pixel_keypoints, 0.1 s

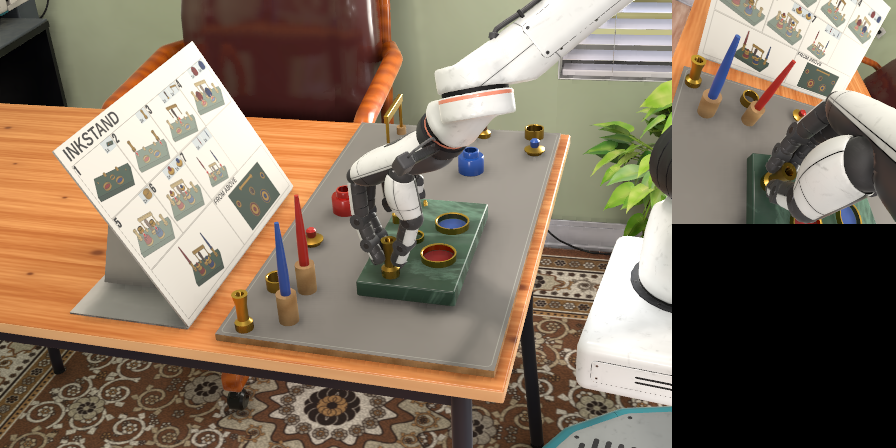R 73 36 1317, 8 87 49, -70 -30 65, 6, tips 22 50 176, 34 77 178, 9 79 178, -14 57 88, -30 56 78. Camera 1513, -8 -86 -50

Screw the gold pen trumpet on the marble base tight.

R547422500555543500548533500t500507498i499497499m500496498r500501496l500501497
